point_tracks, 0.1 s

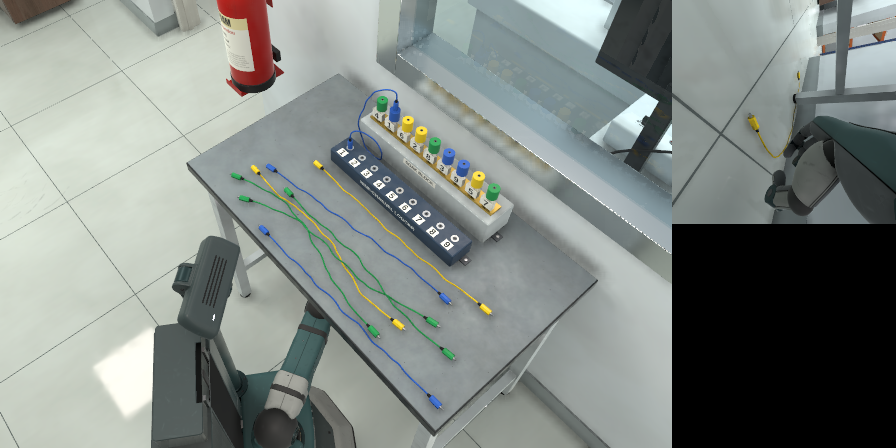R 99 268 2291, 59 27 76, -33 -78 54, 13, tips 17 27 107, 18 67 108, 6 44 74. Base. Camera 2125, -1 -57 -82
0: (342.7, 287.6, 2.201)
1: (362.7, 297.4, 2.282)
2: (359.7, 290.1, 2.300)
3: (0.017, 0.027, 0.107)
4: (0.018, 0.067, 0.108)
5: (0.006, 0.044, 0.074)
base: (0.000, 0.000, 0.000)

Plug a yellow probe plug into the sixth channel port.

0: (336.0, 284.2, 2.234)
1: (355.8, 293.1, 2.319)
2: (352.4, 286.1, 2.336)
3: (0.017, 0.028, 0.106)
